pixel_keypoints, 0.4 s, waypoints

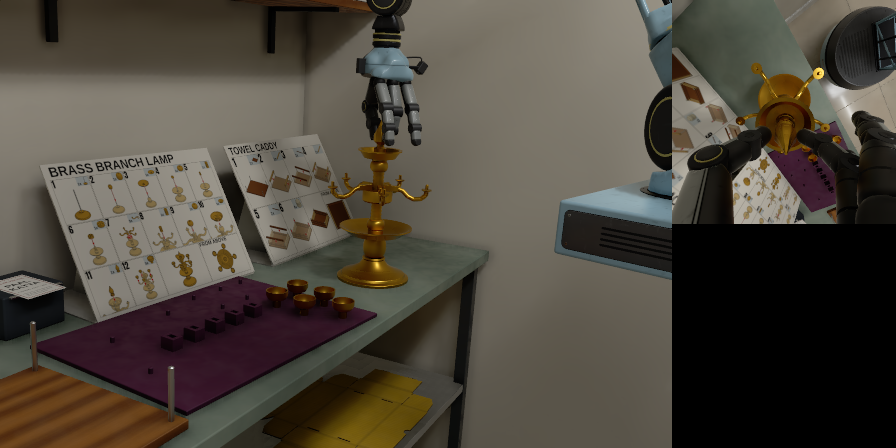R 98 -199 1536, -5 97 22, 40 22 -89, 33, tips 0 -29 175, 30 97 176, 0 27 177, -30 95 176. Camera 476, 5 -97 -23

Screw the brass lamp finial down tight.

R547276500538359502550364498t500498501i500520487m500502501r500520489
